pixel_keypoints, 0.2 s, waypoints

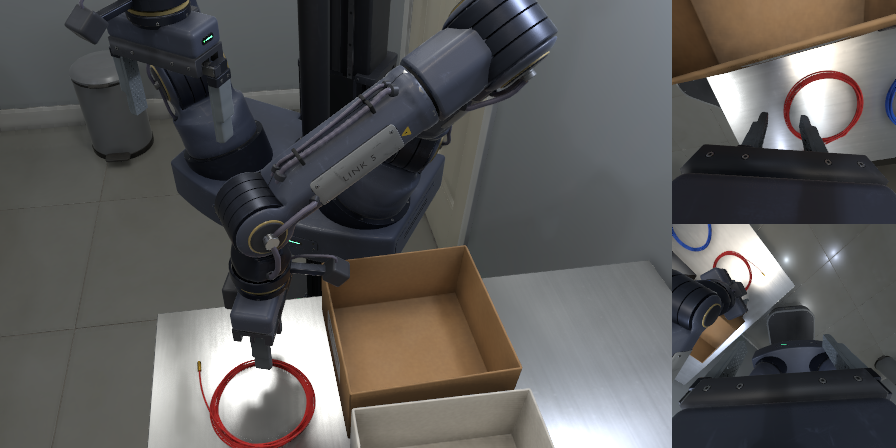R -177 -123 701, -1 73 69, -89 -32 32, 110. L -86 152 794, -1 73 69, -16 68 -72, 45. Camera 698, 1 -73 -69

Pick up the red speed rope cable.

R324186500391360500299316500 L425597500425720500437657500
